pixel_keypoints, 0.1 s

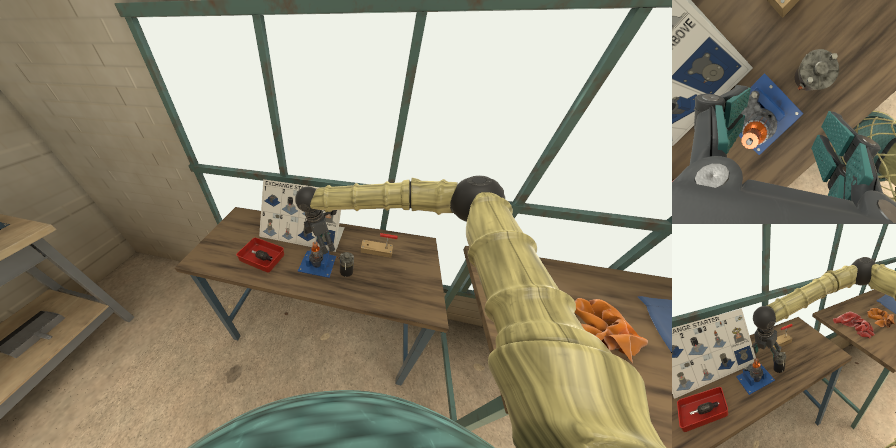R -43 71 916, 22 66 72, 28 66 -70, 82. Camera 824, 0 -76 -64

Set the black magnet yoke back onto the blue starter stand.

R489495506493512503496540500
